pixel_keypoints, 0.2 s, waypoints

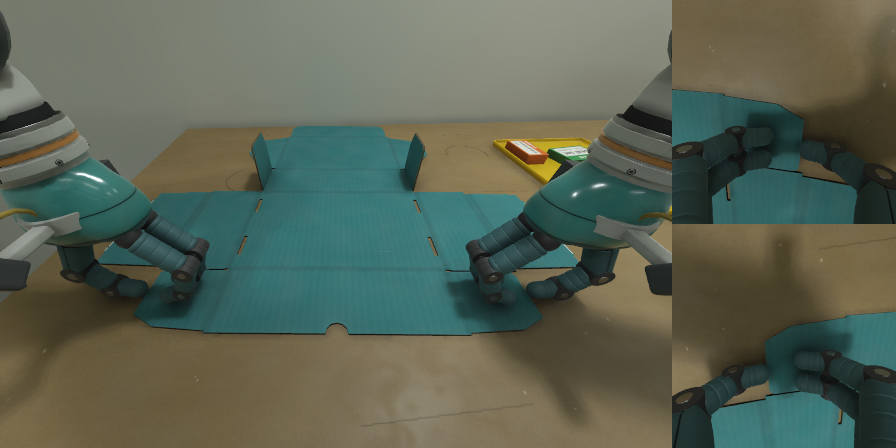R 188 74 273, -13 76 64, -99 -11 -8, 22, tips 0 -22 130, 12 18 131, -12 18 131. L -185 72 272, 13 76 64, -99 10 8, 23, tips 0 22 131, 12 -18 130, -12 -18 130. Base. Head 0 40. Camera 235, 0 -77 -64

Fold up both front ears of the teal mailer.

R765457482690599487656595486t500503500i500500500m500500500 L236450477314595481339592485t500496498i500500501m500500501
